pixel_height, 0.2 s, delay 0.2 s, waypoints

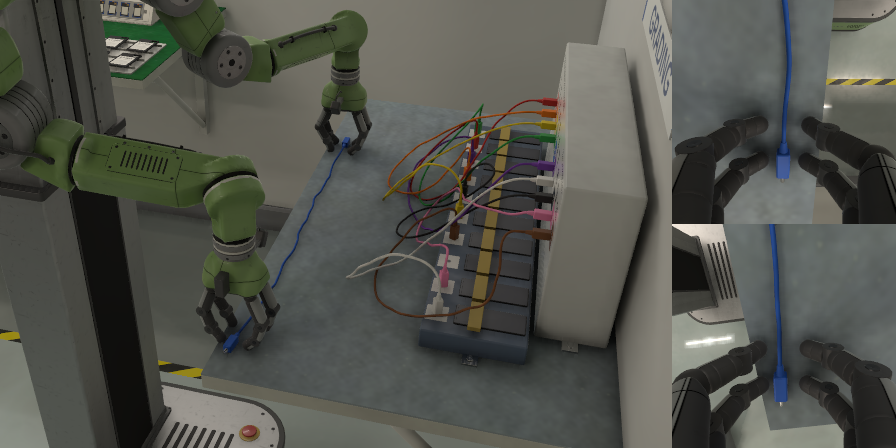R -131 801 914, 0 100 -1, 94 0 -35, 28, tips 19 -22 146, 18 22 146, -18 22 147, -18 -22 147. L 32 802 1530, 0 100 1, -96 0 26, 28, tips 19 22 146, 18 -22 146, -18 -22 146, -18 22 146. Base. Camera 816, 1 55 83, 100 -2 0

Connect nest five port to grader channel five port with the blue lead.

R238330014500500501490t500505500i500495500m500494500r500505500 L342143013499502500490t500494500i500504500m500505500r500496500 B500500500
